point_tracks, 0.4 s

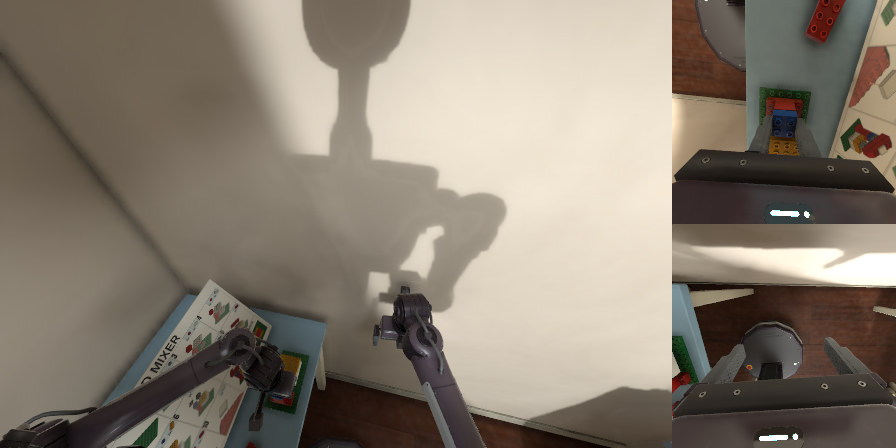R 177 351 688, 0 74 68, 99 7 -8, 110. L -160 466 653, 0 74 68, -98 -13 14, 30. Base. Camera 872, 0 -73 -68
0: (403.1, 324.1, 0.607)
1: (372.8, 339.8, 0.693)
2: (417.6, 344.6, 0.683)
10: (269.5, 377.4, 0.572)
11: (269.1, 387.7, 0.657)
12: (286.3, 391.7, 0.650)
base: (0.000, 0.000, 0.000)

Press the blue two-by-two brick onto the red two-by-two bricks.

0: (403.2, 324.2, 0.607)
1: (372.9, 339.8, 0.693)
2: (417.6, 344.6, 0.683)
10: (269.9, 378.3, 0.577)
11: (271.5, 388.9, 0.661)
12: (284.5, 392.0, 0.656)
